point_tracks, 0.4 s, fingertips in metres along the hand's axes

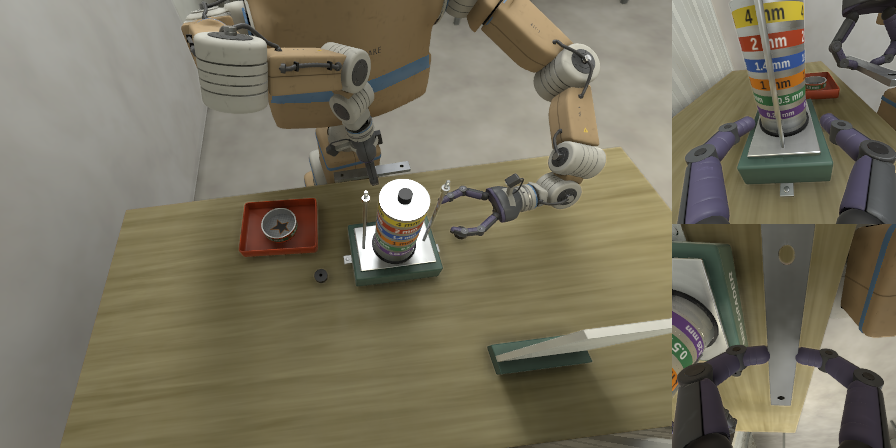R 96 -133 787, 28 46 84, -11 -86 50, 23, tips 0 -21 130, 0 18 130. L 269 -20 707, -96 24 12, -13 -82 56, 69, tips 0 47 146, 0 -39 147. Base. Camera 774, -6 -50 -87
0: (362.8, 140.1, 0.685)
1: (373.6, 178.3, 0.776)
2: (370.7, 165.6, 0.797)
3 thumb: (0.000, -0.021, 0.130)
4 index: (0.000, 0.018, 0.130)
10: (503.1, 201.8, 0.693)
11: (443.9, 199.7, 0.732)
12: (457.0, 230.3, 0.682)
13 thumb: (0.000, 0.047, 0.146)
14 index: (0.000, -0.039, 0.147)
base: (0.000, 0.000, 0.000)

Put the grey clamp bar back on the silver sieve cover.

0: (363.9, 104.6, 0.602)
1: (375.0, 149.6, 0.697)
2: (372.9, 140.9, 0.710)
3 thumb: (0.000, -0.014, 0.126)
4 index: (0.000, 0.008, 0.125)
10: (509.2, 200.9, 0.678)
11: (450.6, 204.9, 0.744)
12: (457.2, 227.8, 0.700)
13 thumb: (0.000, 0.035, 0.146)
14 index: (0.000, -0.027, 0.145)
